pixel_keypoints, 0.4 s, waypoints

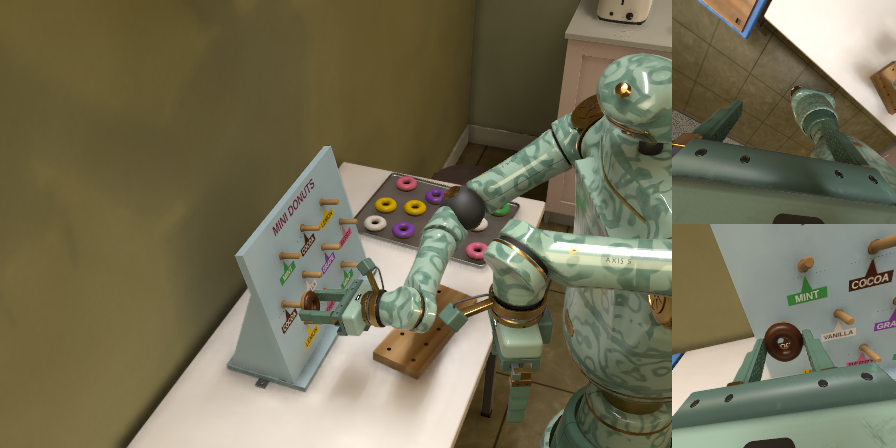R -45 156 1625, -87 1 49, 40 -56 72, 50. L 228 206 1126, 4 80 60, -1 -60 80, 110. Base. Camera 1279, -4 -80 -60

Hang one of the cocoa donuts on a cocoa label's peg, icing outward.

R515621512454634513468603510 L677629500 B500500500
